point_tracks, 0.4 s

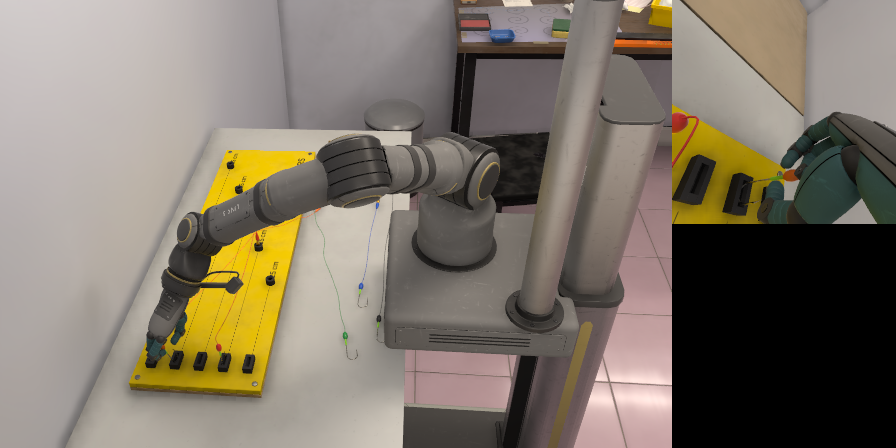R -286 213 1140, -14 70 70, -51 55 -66, 8, tips 14 25 91, 15 54 92, 5 37 63. Base. Camera 935, -4 -78 -63
0: (164.2, 304.5, 1.056)
1: (172.3, 342.5, 1.149)
2: (161.3, 353.6, 1.131)
3: (0.014, 0.025, 0.091)
4: (0.015, 0.054, 0.092)
5: (0.005, 0.037, 0.063)
base: (0.000, 0.000, 0.000)

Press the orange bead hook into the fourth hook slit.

0: (163.3, 299.4, 1.049)
1: (171.7, 338.1, 1.141)
2: (160.7, 349.1, 1.123)
3: (0.014, 0.025, 0.090)
4: (0.014, 0.054, 0.092)
5: (0.005, 0.037, 0.064)
